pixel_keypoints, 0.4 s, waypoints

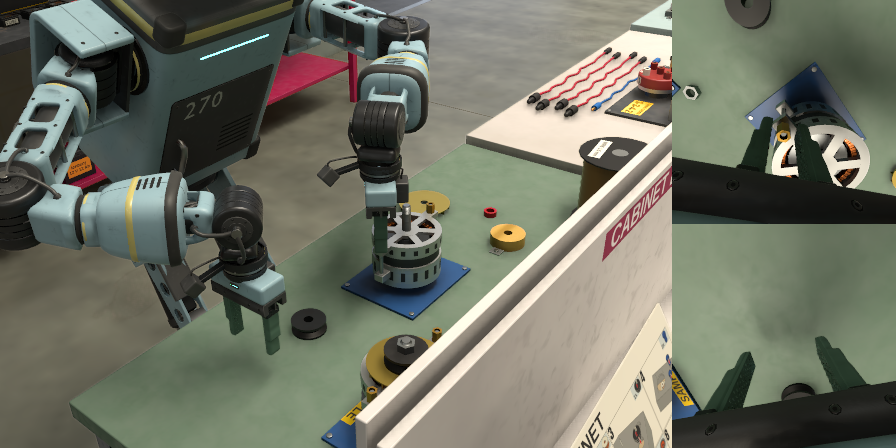R -124 169 1136, 5 86 51, -76 -30 57, 68. L 74 26 1241, 4 86 51, 2 -51 86, 26. Base. Camera 784, -5 -86 -51

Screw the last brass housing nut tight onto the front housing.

R409567500 L543426500537512498550531501 B500500500
